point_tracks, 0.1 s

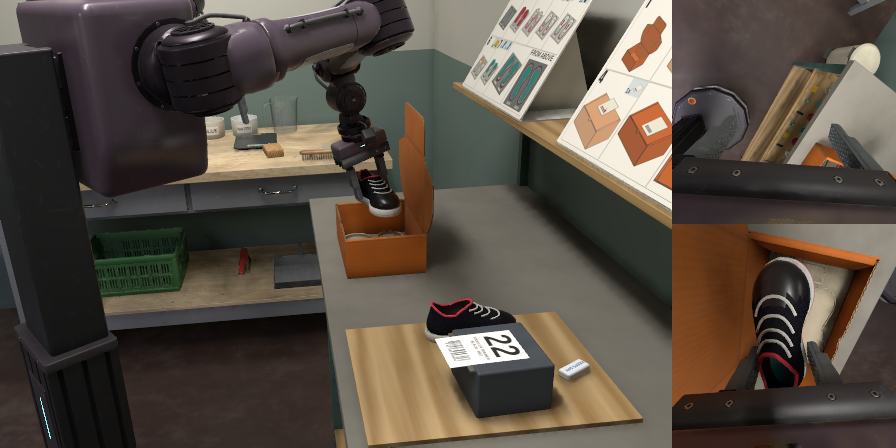R 76 -78 1396, 27 86 44, -88 41 -25, 54. L -268 -228 1521, 19 86 47, 84 -39 38, 110. Base. Camera 1449, -5 -93 -37
0: (356.1, 135.8, 1.343)
1: (385.1, 180.1, 1.405)
2: (355.4, 193.5, 1.387)
10: (206.5, 76.6, 1.465)
11: (245.7, 116.8, 1.546)
12: (195.6, 135.4, 1.497)
base: (0.000, 0.000, 0.000)

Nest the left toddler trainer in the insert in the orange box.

0: (362.3, 135.2, 1.370)
1: (390.9, 180.8, 1.420)
2: (363.6, 190.8, 1.416)
10: (206.5, 76.4, 1.464)
11: (245.7, 116.7, 1.545)
12: (195.6, 135.3, 1.497)
